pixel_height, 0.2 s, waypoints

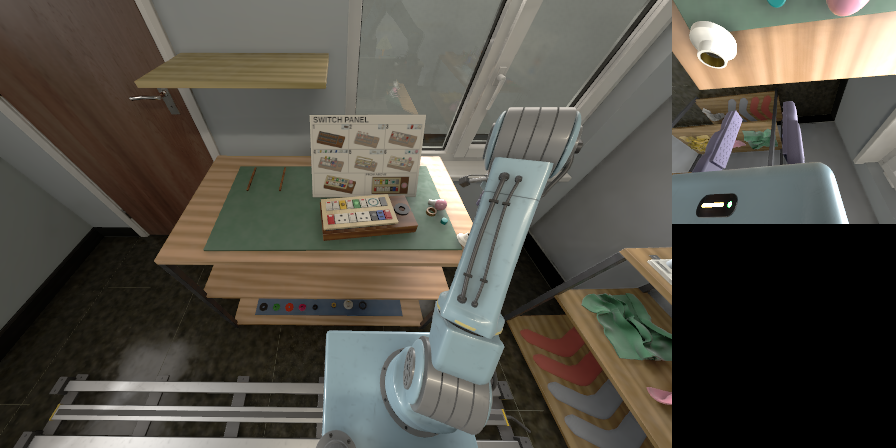R 482 528 528, 0 100 0, -12 0 99, 51. Base. Camera 636, 0 77 64, 100 0 0

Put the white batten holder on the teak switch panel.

R482201116500500501500 B500500500
